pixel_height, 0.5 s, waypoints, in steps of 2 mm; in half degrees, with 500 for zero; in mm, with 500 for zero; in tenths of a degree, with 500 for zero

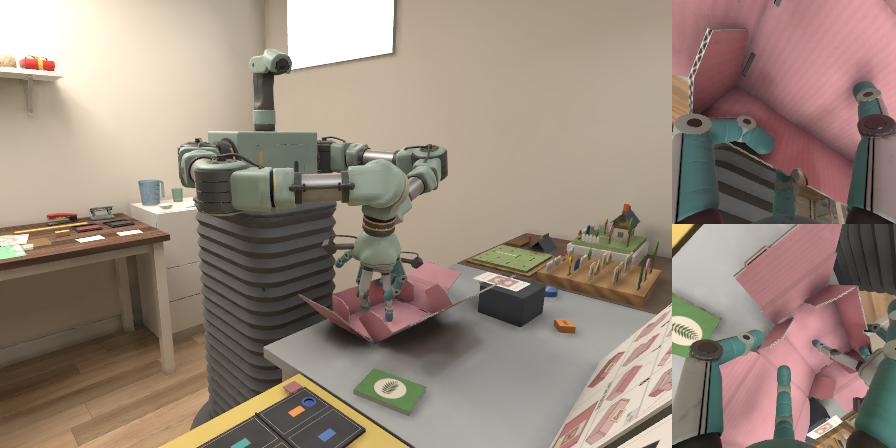R 73 318 748, -4 97 25, 40 -22 89, 102, tips 0 -34 146, 95 55 129, -29 17 146. L 104 407 949, -6 98 18, 27 18 -94, 65, tips 0 88 145, 17 -9 108, -13 -8 148. Base. Camera 1236, 0 22 97, 100 -1 0

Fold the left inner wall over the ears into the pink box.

R368314434500501501499t500500500i500500500m500500500 L375298411507500502485t500490504i500500500m509505496 B500500500
